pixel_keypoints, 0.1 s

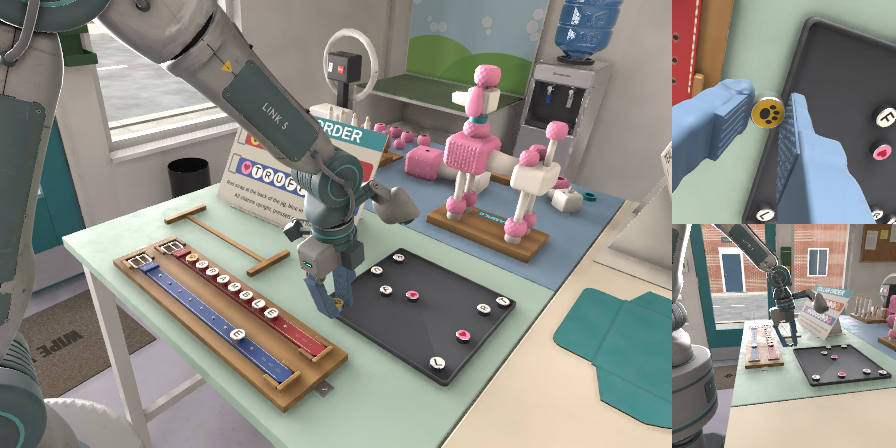R 9 126 757, 9 79 61, 66 -51 56, 22. Base. Camera 1370, 4 -87 -50

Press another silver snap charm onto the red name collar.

R459534485461625489475608483 B500500500
